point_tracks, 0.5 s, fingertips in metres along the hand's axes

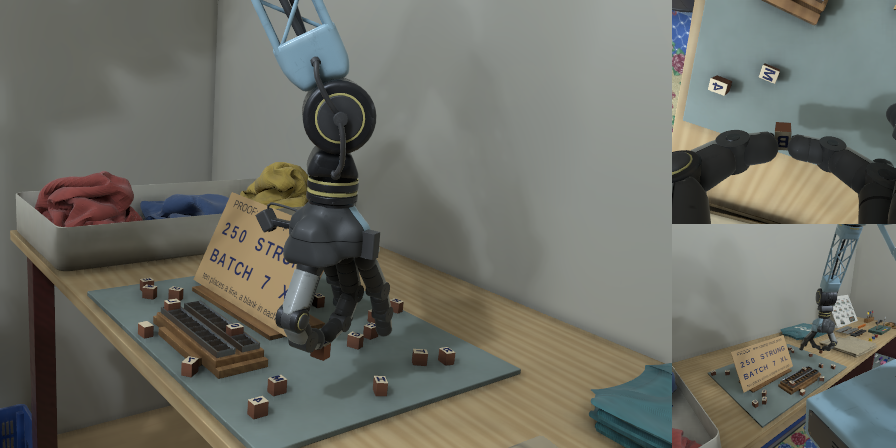R -17 144 873, -7 97 25, 55 -17 82, 8, tips 0 -17 158, 30 100 173, 0 13 160, -30 101 173. Base. Camera 443, 8 -97 -25
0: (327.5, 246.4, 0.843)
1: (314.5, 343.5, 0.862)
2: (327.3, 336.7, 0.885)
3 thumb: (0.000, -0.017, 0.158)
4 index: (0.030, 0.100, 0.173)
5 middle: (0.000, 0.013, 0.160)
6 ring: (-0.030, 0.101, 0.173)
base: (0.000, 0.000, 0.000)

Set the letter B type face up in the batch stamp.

0: (285.2, 228.6, 0.867)
1: (271.6, 320.0, 0.896)
2: (287.5, 320.9, 0.897)
3 thumb: (0.000, -0.014, 0.156)
5 middle: (0.000, 0.008, 0.157)
6 ring: (-0.030, 0.100, 0.173)
